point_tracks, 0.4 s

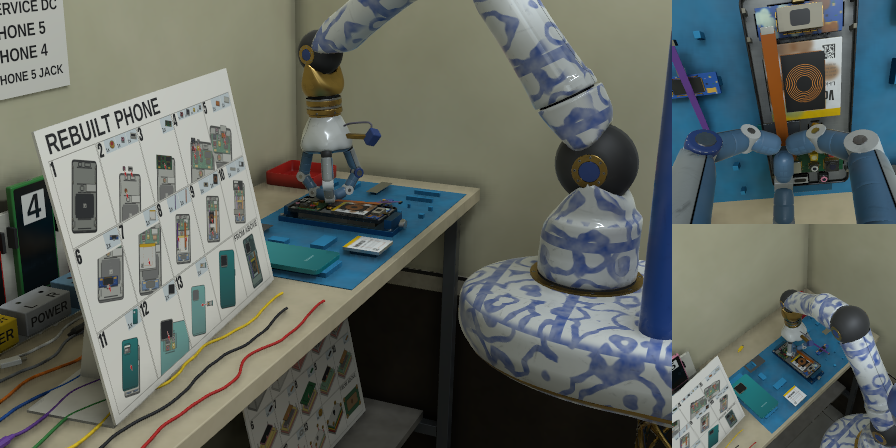R -9 -39 1575, 7 96 27, -88 19 -44, 6, tips 0 -12 132, 10 5 132, -9 5 131. Base. Camera 477, 0 -95 -31
0: (325.0, 130.7, 1.542)
1: (336.6, 198.8, 1.580)
2: (323.1, 201.5, 1.569)
3: (0.000, -0.012, 0.132)
4: (0.010, 0.005, 0.132)
5: (-0.009, 0.005, 0.131)
base: (0.000, 0.000, 0.000)

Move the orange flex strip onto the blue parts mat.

0: (323.3, 130.8, 1.543)
1: (337.3, 198.6, 1.581)
2: (322.7, 201.9, 1.568)
4: (0.010, 0.006, 0.132)
5: (-0.010, 0.006, 0.133)
